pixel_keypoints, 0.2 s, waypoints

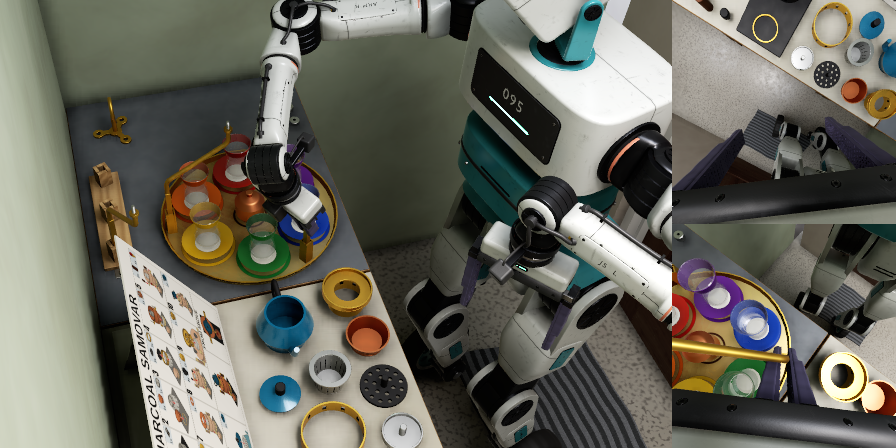R -53 3 1631, 22 38 90, 73 55 -41, 9. L 261 143 1331, -5 65 76, -83 -45 32, 128. Base. Camera 1352, 5 -64 -76

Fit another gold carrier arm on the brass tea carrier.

R454467504463496506480516502 L686566500 B500500500
